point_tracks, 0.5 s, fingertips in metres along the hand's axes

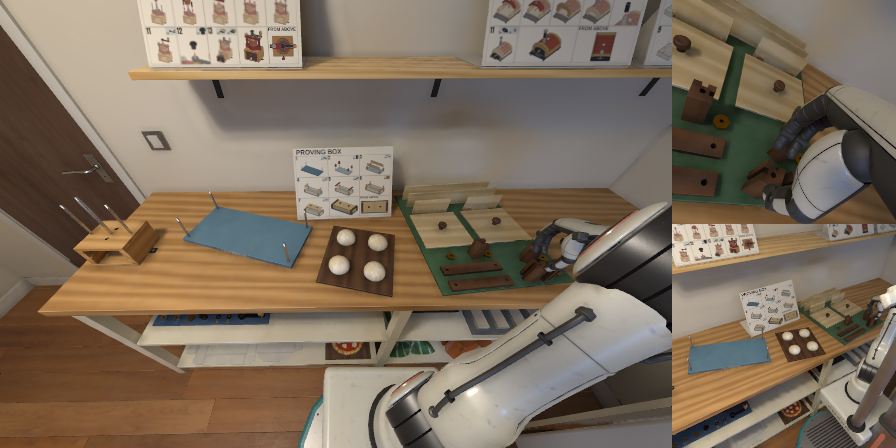R 653 105 699, 1 71 71, 24 -69 69, 48, tips 21 32 176, 33 101 178, 9 101 178, -14 57 94, -30 56 85. Base. Head 0 44. Camera 1563, 0 -72 -69
0: (572.8, 230.3, 0.615)
1: (548.6, 265.4, 0.676)
2: (540.0, 248.3, 0.723)
3 thumb: (0.021, 0.032, 0.176)
4 index: (0.033, 0.101, 0.178)
5 middle: (0.009, 0.101, 0.178)
6 ring: (-0.014, 0.057, 0.094)
7 little: (-0.030, 0.056, 0.085)
base: (0.000, 0.000, 0.000)
head: (0.001, 0.767)

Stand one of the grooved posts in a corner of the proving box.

0: (567.3, 236.1, 0.631)
1: (544.0, 269.9, 0.693)
2: (536.0, 252.9, 0.739)
3 thumb: (0.021, 0.032, 0.177)
